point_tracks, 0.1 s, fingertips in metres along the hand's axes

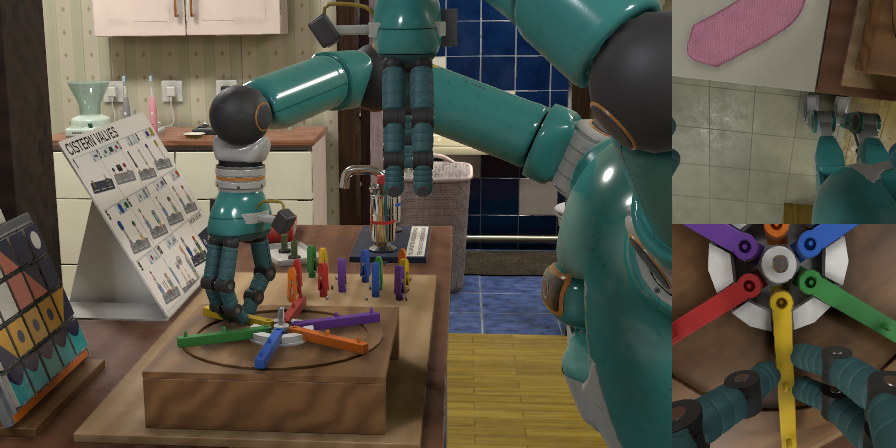R -114 103 1303, -1 99 17, -61 13 -78, 6, tips 0 -11 146, 12 12 147, -12 12 147. L 62 -52 935, 2 98 21, 5 -21 98, 126, tips 0 75 145, 12 -74 147, -12 -74 147. Base. Camera 466, -2 -98 -20
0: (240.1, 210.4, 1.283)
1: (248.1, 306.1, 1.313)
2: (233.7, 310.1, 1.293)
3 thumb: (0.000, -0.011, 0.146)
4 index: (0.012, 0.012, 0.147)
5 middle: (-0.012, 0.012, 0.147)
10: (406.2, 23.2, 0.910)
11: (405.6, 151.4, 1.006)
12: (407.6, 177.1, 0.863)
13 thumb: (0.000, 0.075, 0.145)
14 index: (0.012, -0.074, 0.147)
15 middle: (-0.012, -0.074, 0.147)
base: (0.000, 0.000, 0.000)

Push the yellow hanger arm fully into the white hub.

0: (241.0, 213.0, 1.284)
1: (247.5, 309.0, 1.312)
2: (235.9, 312.0, 1.297)
3 thumb: (0.000, 0.002, 0.140)
4 index: (0.012, 0.002, 0.143)
5 middle: (-0.012, 0.002, 0.143)
